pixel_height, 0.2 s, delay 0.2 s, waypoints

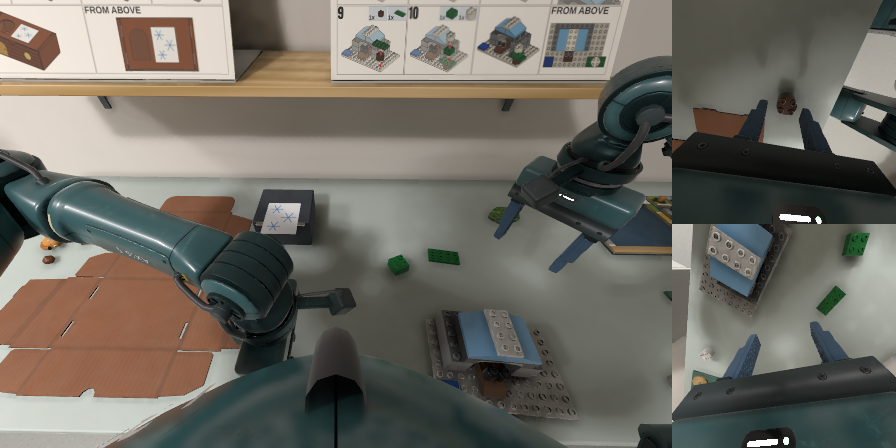R 288 300 247, 2 100 0, -62 1 78, 71. L -75 405 127, 1 100 -1, -5 -1 -100, 46. Base. Head 0 46. Camera 454, 0 72 70, 100 0 0

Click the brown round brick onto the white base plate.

R528245155500500501500 L283356047500500500500 B500500500
